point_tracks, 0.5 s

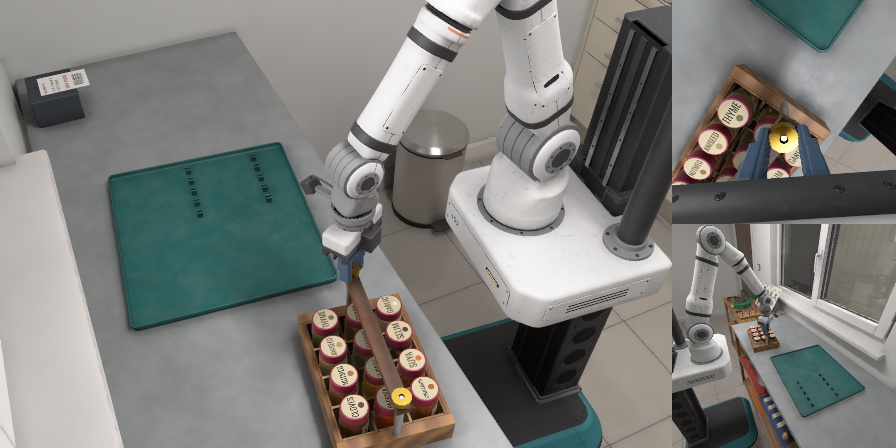R 26 76 1207, -1 70 71, 55 -59 59, 27. Base. Camera 1071, 0 -70 -71
0: (352.0, 217.5, 1.122)
1: (343.0, 276.3, 1.193)
2: (357.7, 258.9, 1.221)
base: (0.000, 0.000, 0.000)

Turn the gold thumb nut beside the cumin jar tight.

0: (352.0, 217.4, 1.122)
1: (339.1, 267.4, 1.208)
2: (361.4, 267.1, 1.208)
